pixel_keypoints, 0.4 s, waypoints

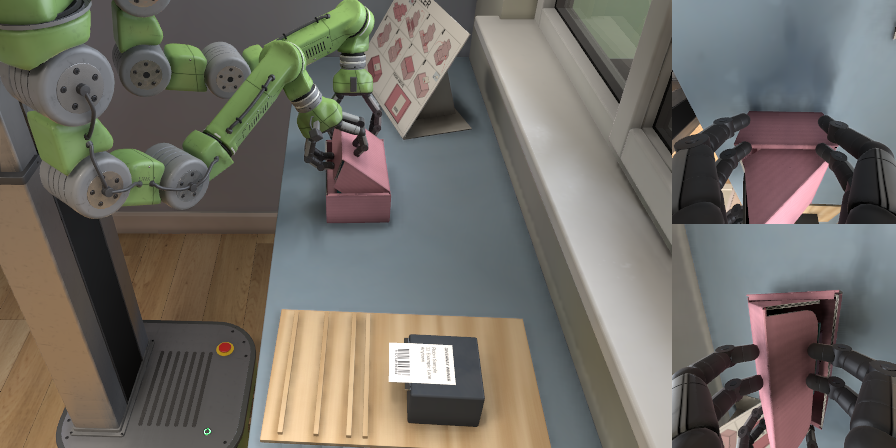R 22 -141 1370, 49 67 56, -87 39 30, 47, tips 19 -31 130, 18 31 131, -18 31 131, -18 -30 130. L 40 -219 1522, 1 92 39, 100 -1 0, 75, tips 18 46 147, 18 -46 146, -18 -47 147, -18 47 147. Base. Camera 1623, 0 -77 -64

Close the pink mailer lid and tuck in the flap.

R483338502525393502495414503t500499501i500501501m500501501r500498501 L516294503533369504497368503t500500499i500500500m500504501r500496501 B500500500
